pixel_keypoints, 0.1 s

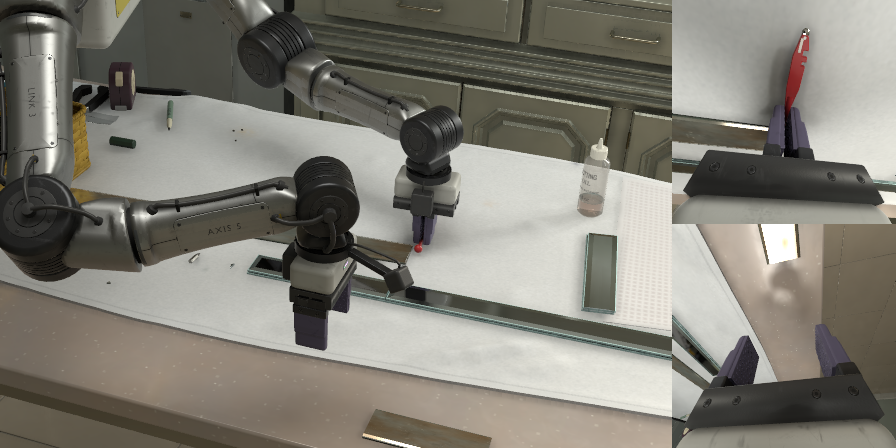R -16 116 1373, -2 85 52, -33 49 -81, 71. L 140 13 1775, -2 85 52, 96 16 -22, 5. Camera 950, 2 -85 -52

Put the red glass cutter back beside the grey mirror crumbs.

R488516500 L590397497592498497580496497
